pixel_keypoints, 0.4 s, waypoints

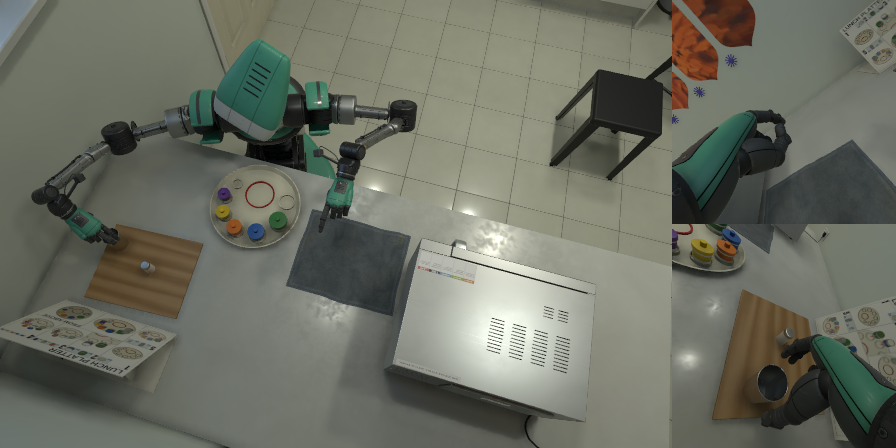R -785 27 1493, 0 36 93, 81 55 -21, 81, tips 15 -1 125, 23 95 126, 6 93 125, -10 40 66, -21 39 60. L -17 -18 1391, -13 73 67, 26 -62 74, 0, tips 33 -78 95, 29 -110 121, 5 -40 64, -10 -38 59, -22 -38 54. Base. Camera 1522, 0 -36 -93

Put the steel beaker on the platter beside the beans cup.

R258499524269509520283526524t500516500i500483500m500487500r500500499l500500500 L499445497494486497493492497t500500501i500500500m500500500r500500500l500500500 B500500500
